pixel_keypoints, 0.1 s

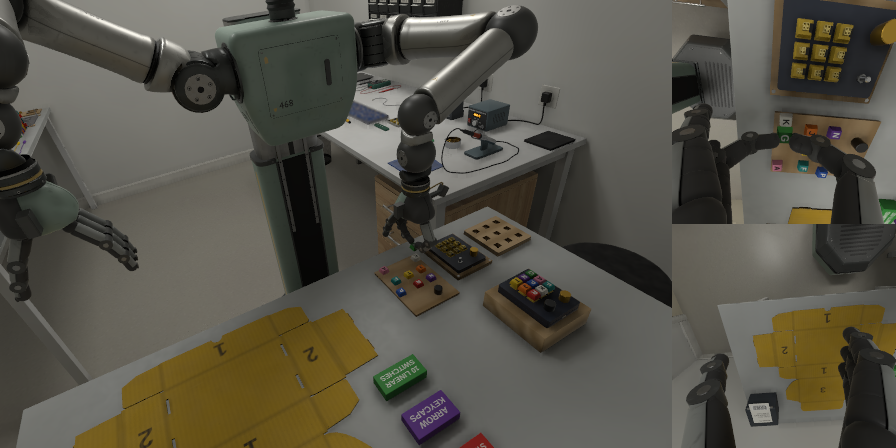R -393 73 570, 10 82 57, 88 -34 33, 126, tips 0 -75 145, 23 74 147, 0 74 147, -23 74 147. L 184 50 879, 10 82 56, 49 45 -75, 9, tips 0 15 130, 23 -85 142, 0 -12 131, -23 -83 143. Base. Camera 603, -10 -82 -56

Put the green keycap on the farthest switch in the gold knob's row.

R199469500188598500294544500 L596452511596521514591515507t500493496i500503502m500511493r500504502
